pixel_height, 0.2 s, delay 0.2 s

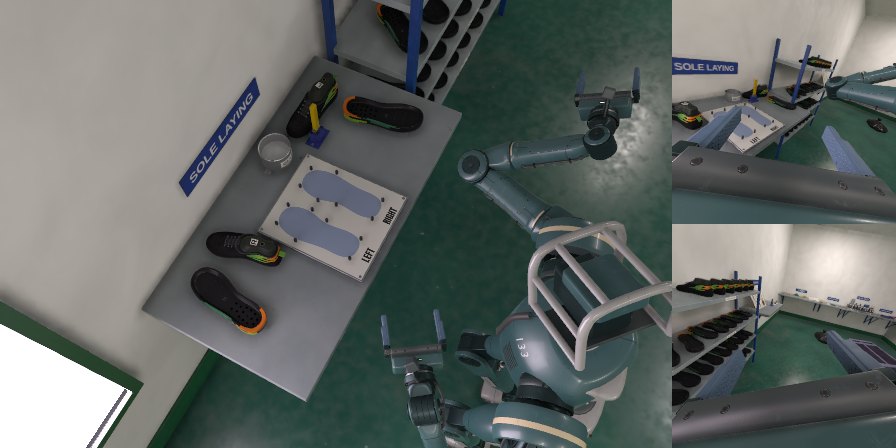R 590 1259 973, 29 7 95, 88 -40 -24, 110. L 87 1405 418, -9 7 99, 100 0 9, 110. Base. Camera 1715, -5 90 43, 100 6 0

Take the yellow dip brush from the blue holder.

R608075456500500500500 L409317310500500500500 B599455425
